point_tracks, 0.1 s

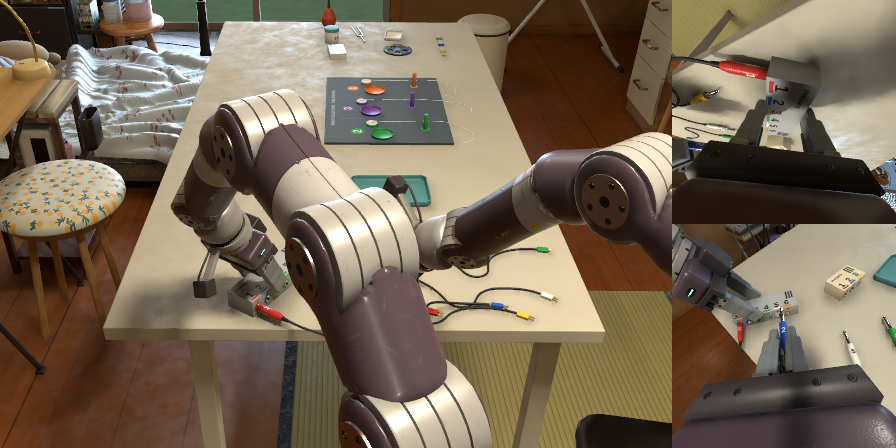R 21 53 1095, -65 16 74, 63 -43 64, 11. L -114 79 1147, 28 50 82, -83 -31 47, 50. Camera 1500, 0 -83 -56
0: (407.8, 247.8, 1.005)
1: (342.9, 263.2, 1.085)
2: (355.7, 253.6, 1.104)
10: (231.5, 236.6, 1.049)
11: (244.6, 266.2, 1.164)
12: (279.4, 281.7, 1.131)

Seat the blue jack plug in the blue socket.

0: (388.4, 275.0, 0.996)
1: (325.0, 288.7, 1.075)
2: (333.1, 281.8, 1.088)
10: (232.1, 238.1, 1.050)
11: (247.3, 268.5, 1.162)
12: (277.1, 282.0, 1.134)
